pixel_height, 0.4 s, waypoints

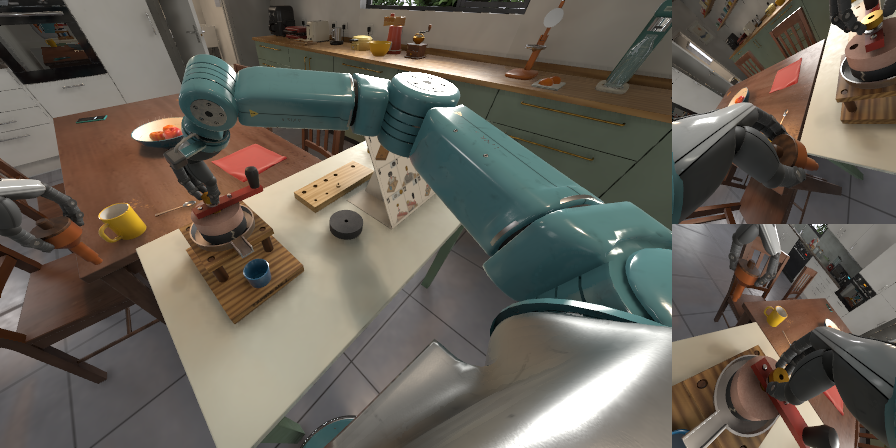R -264 286 364, 0 100 1, -90 0 45, 23, tips 17 28 124, 21 65 125, 4 66 125. L -502 300 277, 0 100 0, 2 0 -100, 46, tips 16 -14 124, 21 -74 125, 4 -75 125. Base. Camera 493, 0 71 70, 100 0 0

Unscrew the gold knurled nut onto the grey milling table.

R206194207500538501506t500496500i501503500m500503500 L059230194500499500485t501472494i499517496m500510497 B500500500
